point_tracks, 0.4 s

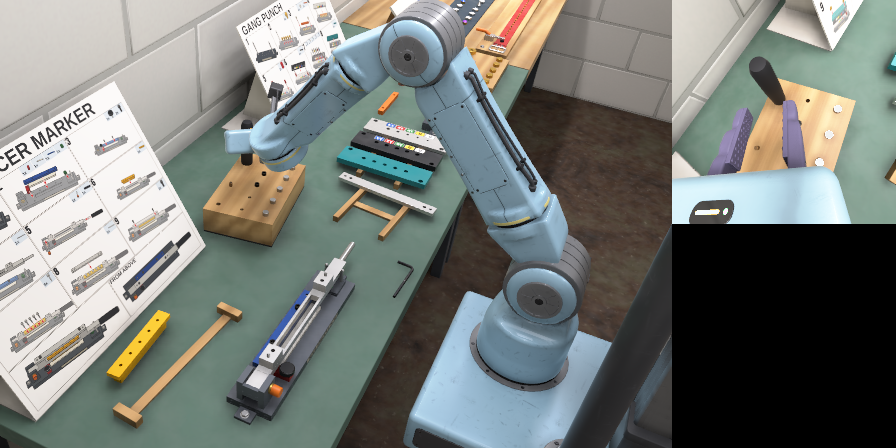R -147 -167 1336, -26 -14 96, 96 -9 25, 34. Base. Camera 1717, 9 -78 -62
0: (270.7, 139.7, 1.221)
1: (246.6, 138.9, 1.329)
2: (274.0, 137.2, 1.343)
base: (0.000, 0.000, 0.000)

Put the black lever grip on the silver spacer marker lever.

0: (270.5, 134.2, 1.236)
1: (246.6, 133.8, 1.344)
2: (273.8, 132.1, 1.358)
